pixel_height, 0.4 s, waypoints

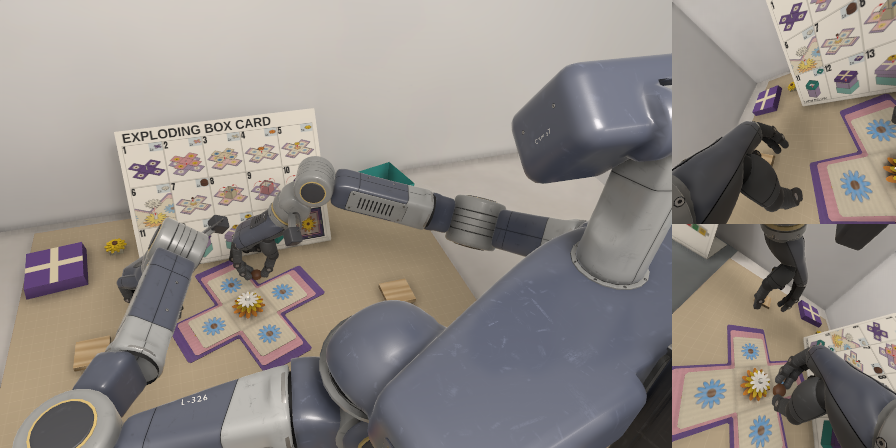R -139 718 719, 0 100 0, -100 0 5, 15, tips 15 32 124, 23 62 125, 6 62 125, -10 41 61, -21 40 55. L -297 708 628, 0 100 0, 81 0 -59, 60, tips 15 -9 125, 24 -85 126, 6 -84 125, -10 -40 66, -22 -39 59. Camera 816, 1 64 77, 100 -2 0

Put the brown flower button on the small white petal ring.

R246287073500489500486t501503500i500498499m500498499r500500500l500500500 L161301107500500500501t500500500i500500500m500500500r500500500l501500500
